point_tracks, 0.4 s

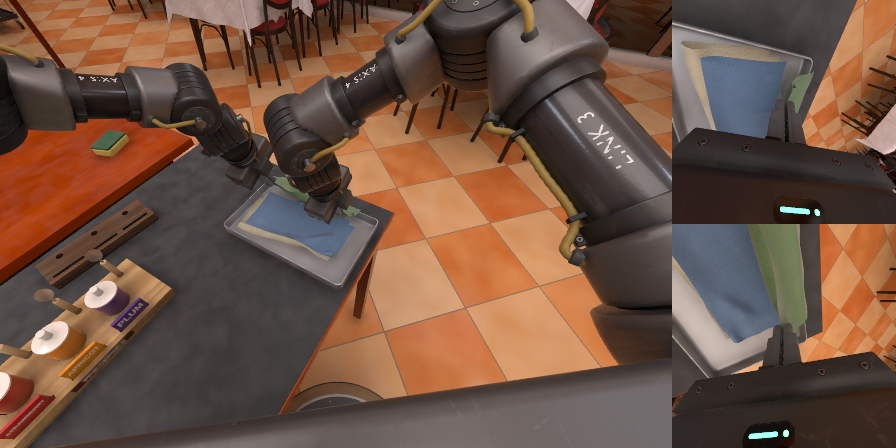R 4 -35 639, 19 28 94, 43 -88 18, 2. L -168 -110 697, 20 28 94, 43 -88 18, 2. Base. Head -7 53. Camera 587, 0 -61 -80
0: (325.1, 186.8, 0.527)
1: (334.7, 212.1, 0.637)
2: (338.8, 203.7, 0.641)
10: (244.2, 154.6, 0.585)
11: (270.3, 175.4, 0.699)
12: (266.2, 183.0, 0.696)
base: (0.000, 0.000, 0.000)
head: (-0.121, 0.919)

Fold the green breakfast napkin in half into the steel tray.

0: (324.6, 187.8, 0.526)
1: (334.2, 213.2, 0.637)
2: (338.6, 204.3, 0.641)
10: (243.9, 155.5, 0.585)
11: (270.2, 176.0, 0.699)
12: (265.8, 183.9, 0.695)
